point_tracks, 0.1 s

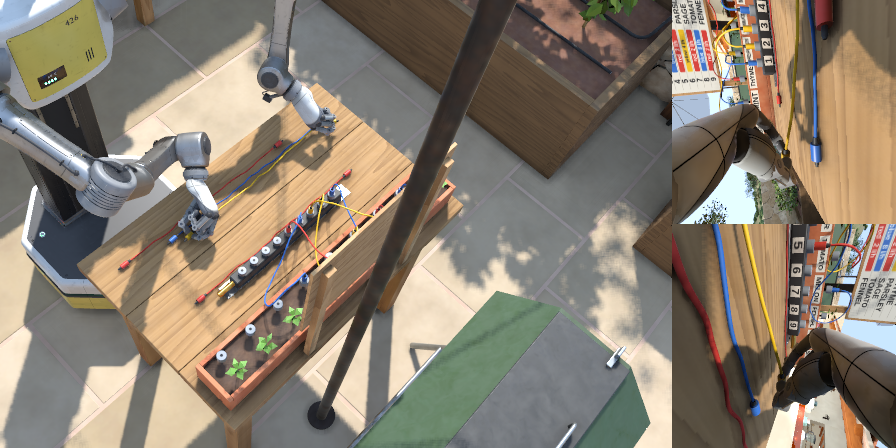R -388 29 1832, -54 83 15, 81 56 -19, 0, tips 18 41 123, 21 64 124, 7 49 67, -12 47 59. L -10 -303 2055, 70 7 71, -32 -85 41, 0, tips 18 -40 122, 19 -63 123, 7 -49 67, -11 -47 59. Base. Camera 1708, 11 -46 -88
0: (211.4, 196.1, 1.814)
1: (185.2, 231.9, 1.834)
2: (191.0, 236.2, 1.830)
3: (0.018, 0.041, 0.123)
4: (0.021, 0.064, 0.124)
5: (0.007, 0.049, 0.067)
6: (-0.012, 0.047, 0.059)
10: (301.8, 113.1, 1.971)
11: (330.6, 117.8, 2.060)
12: (332.8, 123.2, 2.051)
13: (0.018, -0.040, 0.122)
14: (0.019, -0.063, 0.123)
15: (0.007, -0.049, 0.067)
16: (-0.011, -0.047, 0.059)
base: (0.000, 0.000, 0.000)

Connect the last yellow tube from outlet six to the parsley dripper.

0: (211.2, 196.1, 1.814)
1: (185.0, 231.9, 1.834)
2: (190.8, 236.2, 1.830)
3: (0.020, 0.055, 0.116)
4: (0.022, 0.049, 0.118)
6: (-0.011, 0.047, 0.060)
10: (301.7, 113.0, 1.971)
11: (330.5, 117.8, 2.060)
12: (332.6, 123.2, 2.052)
13: (0.020, -0.053, 0.116)
14: (0.021, -0.053, 0.118)
15: (0.007, -0.049, 0.068)
